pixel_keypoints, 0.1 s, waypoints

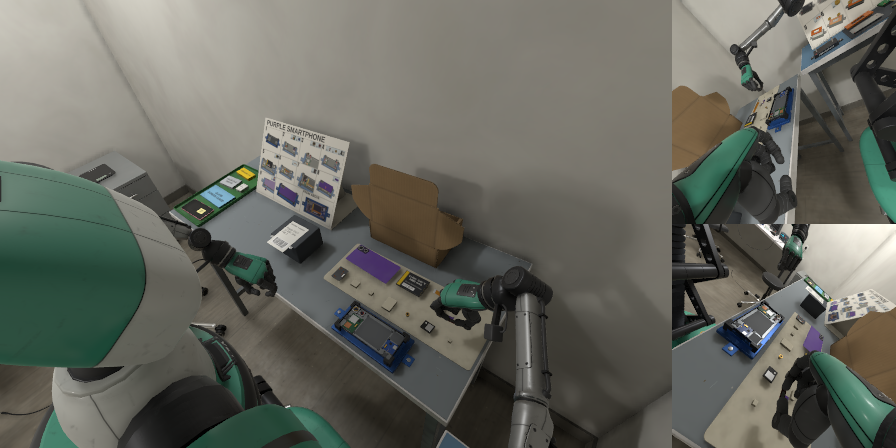R 268 226 742, 12 73 68, -79 -34 50, 3, tips 18 33 106, 19 59 108, 7 43 67, -10 41 59, -21 41 53. L -191 191 855, 27 73 63, -92 1 38, 8, tips 17 -31 106, 18 -63 107, 6 -44 74, -10 -40 66, -21 -39 60. Base. Camera 760, -14 -73 -67

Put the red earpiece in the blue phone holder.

R604596511601644512596638509t501502499i500497498m500500500r500500500l501500501 L409561499425604498432605502t500500501i500500500m500500500r500500500l501500500 B500500500
